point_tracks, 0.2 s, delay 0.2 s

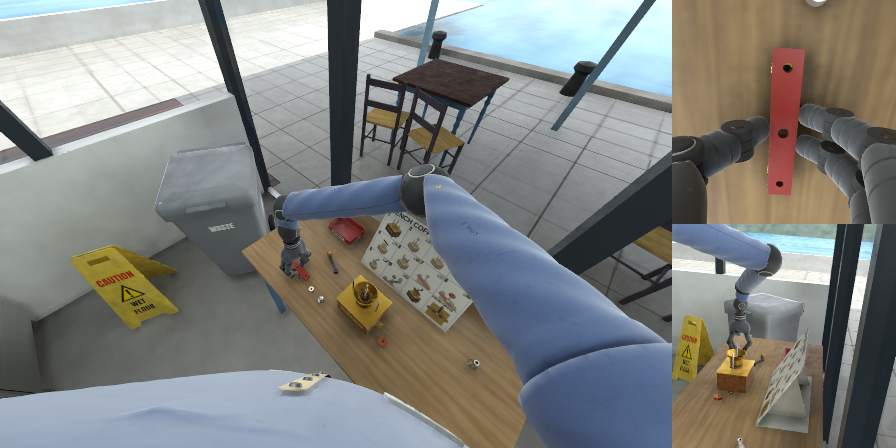R -166 187 1040, -1 64 77, -72 53 -45, 23, tips 0 -24 176, 15 21 178, -15 21 178. Camera 947, 0 -64 -77
0: (293.1, 251.1, 0.948)
1: (300.4, 263.3, 1.050)
2: (292.6, 269.4, 1.031)
3: (0.000, -0.024, 0.176)
4: (0.015, 0.021, 0.178)
5: (-0.015, 0.021, 0.178)

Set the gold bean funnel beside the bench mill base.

0: (292.8, 249.8, 0.940)
1: (300.5, 261.9, 1.043)
2: (291.9, 268.6, 1.022)
4: (0.015, 0.024, 0.178)
5: (-0.015, 0.024, 0.178)
